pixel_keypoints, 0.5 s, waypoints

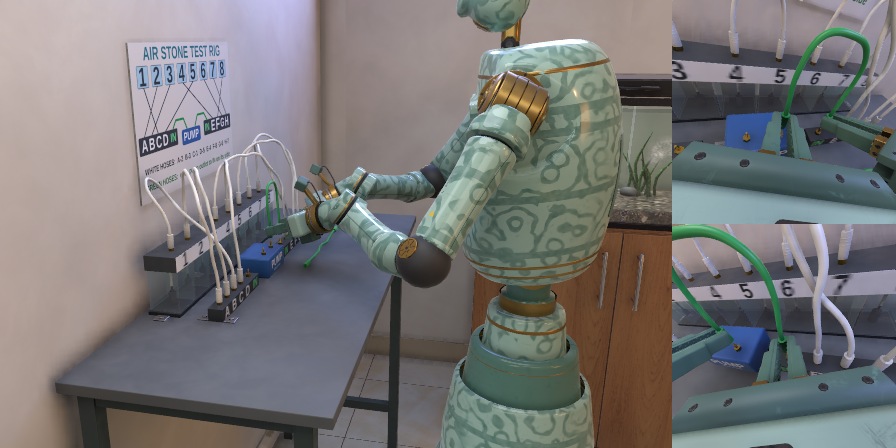R -127 4 1527, -89 46 2, -12 -27 95, 10. L -141 14 1434, -78 20 59, 55 -24 80, 10. Base. Camera 1304, 0 -96 -28

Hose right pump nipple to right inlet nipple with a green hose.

R491475503447512506447508500 L477499504440513501435516506 B500500500
